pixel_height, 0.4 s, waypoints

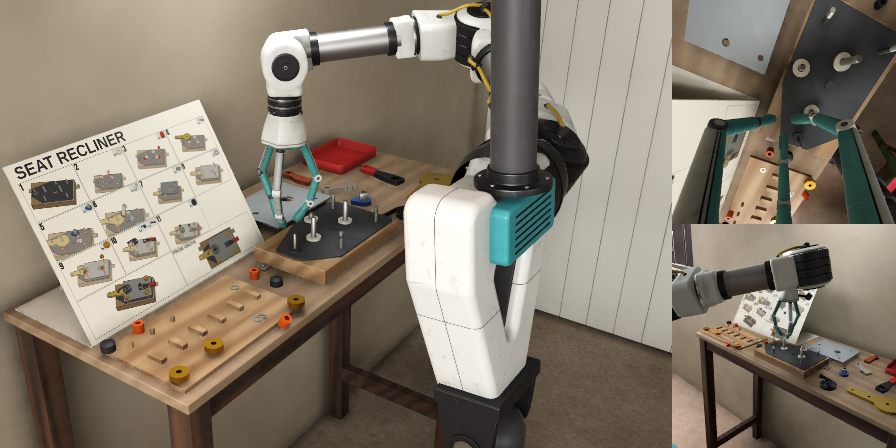R -86 630 1309, 0 100 -1, 75 0 -66, 26, tips 0 -20 199, 17 9 199, -17 9 199. Base. Camera 708, 0 44 90, 100 -1 0

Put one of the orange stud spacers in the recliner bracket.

R255250051501490499502t500500500i501501500m498501500 B500500500
